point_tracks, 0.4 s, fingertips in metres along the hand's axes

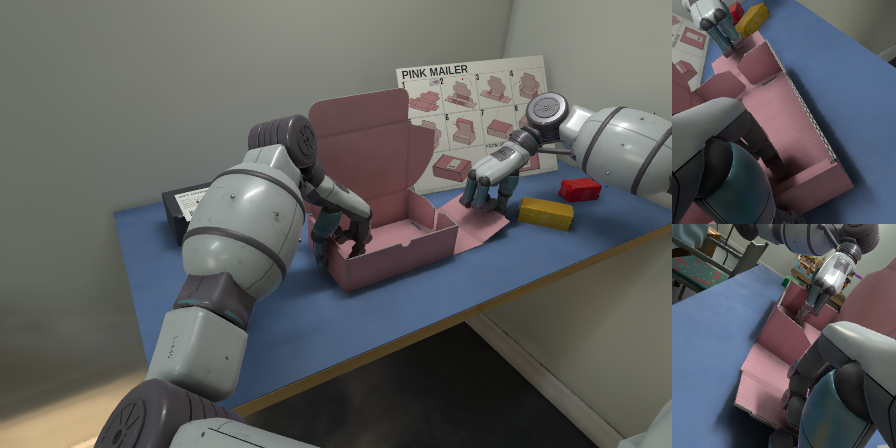R 304 -12 983, -20 87 45, -88 4 -47, 0, tips 24 25 133, 29 39 104, 8 42 103. L 5 61 853, -11 87 49, -87 15 -47, 26, tips 21 -26 153, 22 -91 155, 9 -55 93. Base. Camera 541, 0 -84 -54
0: (496.6, 165.5, 0.930)
1: (479.9, 217.2, 0.988)
2: (473.0, 217.5, 0.979)
3 thumb: (0.024, 0.025, 0.133)
4 index: (0.029, 0.039, 0.104)
5 middle: (0.008, 0.042, 0.103)
10: (345.7, 198.5, 0.795)
11: (327.0, 258.3, 0.842)
12: (348.4, 253.7, 0.864)
13 thumb: (0.021, -0.026, 0.153)
14 index: (0.022, -0.091, 0.155)
15 middle: (0.009, -0.055, 0.093)
base: (0.000, 0.000, 0.000)

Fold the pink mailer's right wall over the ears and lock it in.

0: (485.2, 153.7, 0.900)
1: (464.1, 208.1, 0.952)
2: (457.1, 207.4, 0.942)
10: (346.7, 204.2, 0.805)
11: (325.2, 263.4, 0.849)
12: (348.9, 258.6, 0.874)
13 thumb: (0.021, -0.027, 0.154)
14 index: (0.020, -0.104, 0.155)
15 middle: (0.009, -0.054, 0.094)
